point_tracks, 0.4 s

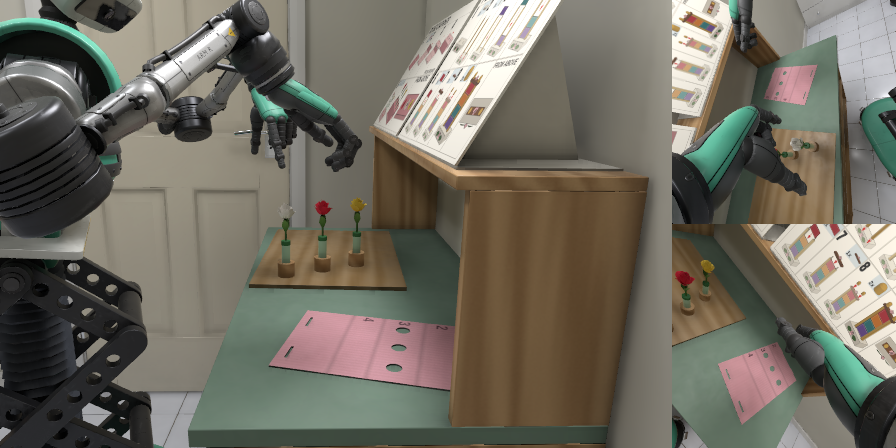R -38 -77 751, -1 97 24, 92 -8 38, 0, tips 64 96 80, 23 81 105, 4 84 111, -13 78 106, -31 68 91. L -138 -138 1022, -7 93 37, -57 -34 75, 72, tips 15 12 123, 15 -106 124, 6 -43 74, -10 -40 66, -21 -39 60. Base. Camera 1136, 1 -97 -24
0: (309.5, 87.5, 0.722)
1: (303.1, 171.3, 0.747)
2: (315.7, 170.7, 0.755)
3: (0.064, 0.096, 0.080)
4: (0.023, 0.081, 0.105)
5: (0.004, 0.084, 0.111)
6: (-0.013, 0.078, 0.106)
7: (-0.031, 0.068, 0.091)
10: (268.0, 94.1, 0.978)
11: (256.6, 149.6, 1.056)
12: (278.0, 160.3, 0.987)
13: (0.015, 0.012, 0.123)
14: (0.015, -0.106, 0.124)
15: (0.006, -0.043, 0.074)
16: (-0.010, -0.040, 0.066)
17: (-0.021, -0.039, 0.060)
base: (0.000, 0.000, 0.000)

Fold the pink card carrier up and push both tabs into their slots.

0: (309.5, 87.4, 0.722)
1: (303.1, 171.2, 0.747)
2: (315.7, 170.6, 0.755)
6: (-0.013, 0.078, 0.105)
10: (257.1, 96.4, 0.976)
11: (261.6, 155.1, 1.053)
12: (267.3, 161.2, 0.968)
14: (0.016, -0.106, 0.124)
